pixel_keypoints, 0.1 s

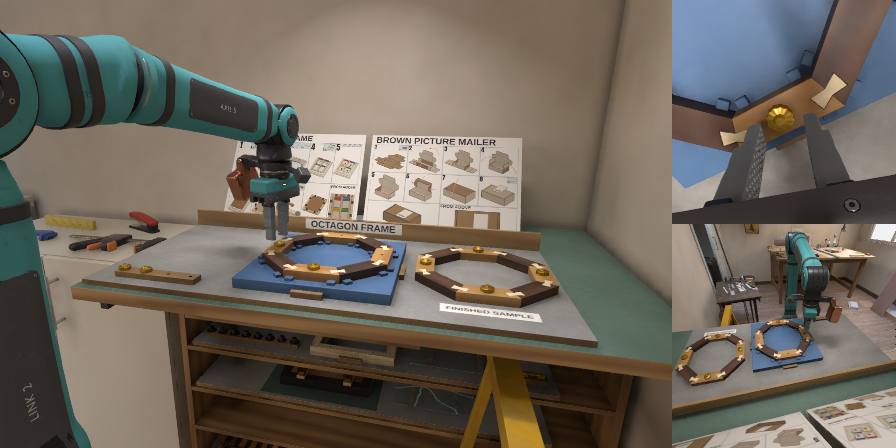R -127 17 904, -1 96 26, -49 23 -84, 32. Base. Camera 338, 1 -96 -26

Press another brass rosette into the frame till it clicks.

R420420485431499489413509482 B500500500
